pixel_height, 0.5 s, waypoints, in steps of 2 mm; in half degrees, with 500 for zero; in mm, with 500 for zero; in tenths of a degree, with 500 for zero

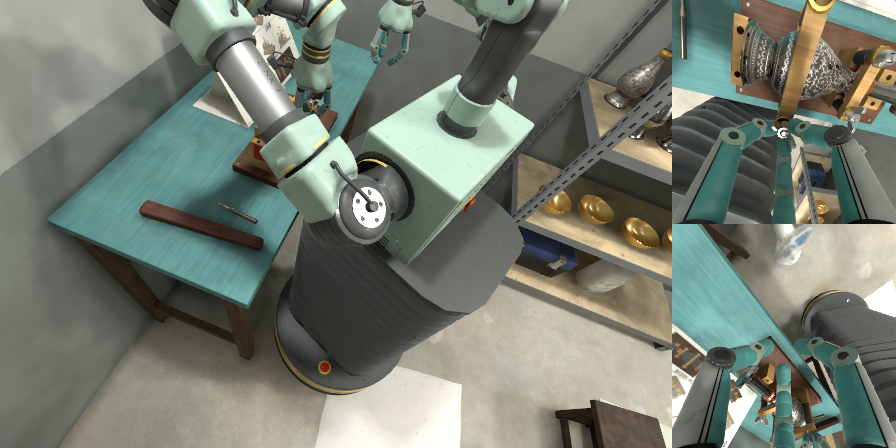R 231 491 913, 0 100 0, 10 0 -100, 28, tips 0 -22 147, 19 11 147, -19 11 147. L 26 536 672, 0 100 0, -41 0 91, 11, tips 0 13 146, 10 -9 146, -12 -6 146. Base. Camera 1522, 15 83 54, 98 -18 0

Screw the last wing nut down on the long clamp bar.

R382056515500500500500t500500499i499499500m500500500 L306112493500648500490t500486493i487516489m517508490 B500500500
